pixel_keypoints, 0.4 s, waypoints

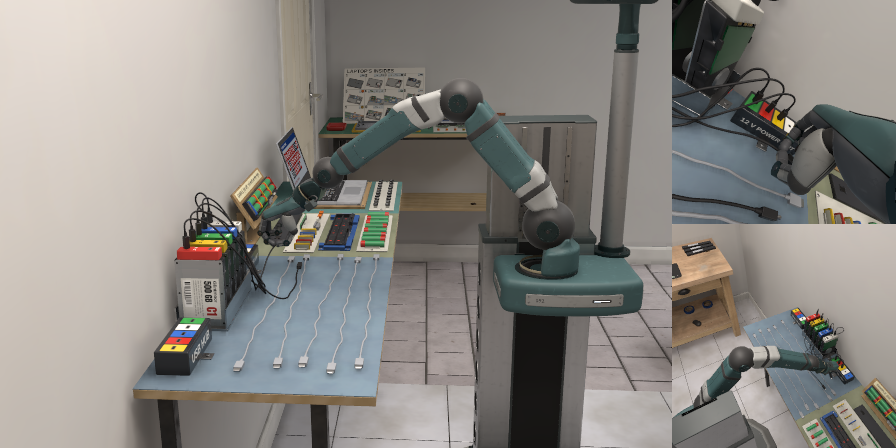R -152 58 1960, -10 95 29, -95 -18 26, 0, tips 17 37 106, 19 51 109, 7 44 64. Base. Camera 681, -2 -96 -29

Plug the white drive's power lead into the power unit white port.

R451447504441518496435514497t501506497i501494496m499500503 B500500500
